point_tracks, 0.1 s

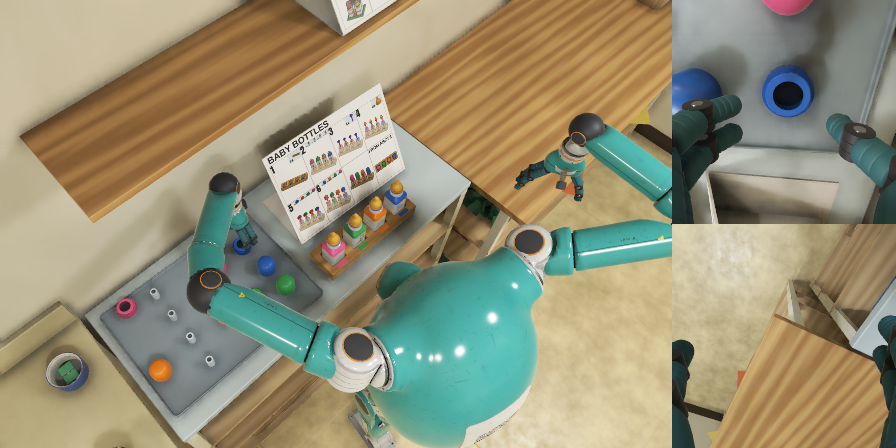R 536 -88 1407, -1 49 87, -95 -27 13, 126, tips 0 -75 146, 12 74 147, -12 74 147. L -267 29 1551, 1 50 86, -68 -63 37, 60, tips 0 40 146, 12 -38 146, -12 -38 147. Base. Camera 1453, 2 -49 -87
0: (565.6, 159.9, 1.302)
1: (577.1, 195.4, 1.397)
2: (518.8, 180.4, 1.417)
3: (0.000, -0.075, 0.146)
4: (0.012, 0.074, 0.147)
5: (-0.012, 0.074, 0.147)
10: (231.5, 210.8, 1.447)
11: (229.8, 224.3, 1.566)
12: (247.7, 242.7, 1.536)
13: (0.000, 0.040, 0.146)
14: (0.012, -0.038, 0.146)
15: (-0.012, -0.038, 0.147)
base: (0.000, 0.000, 0.000)

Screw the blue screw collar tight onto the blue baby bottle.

0: (565.6, 159.9, 1.302)
1: (577.2, 195.5, 1.397)
2: (518.8, 180.5, 1.417)
10: (230.7, 211.5, 1.451)
11: (228.9, 224.8, 1.570)
12: (246.6, 243.2, 1.540)
13: (0.000, 0.039, 0.146)
15: (-0.012, -0.038, 0.146)
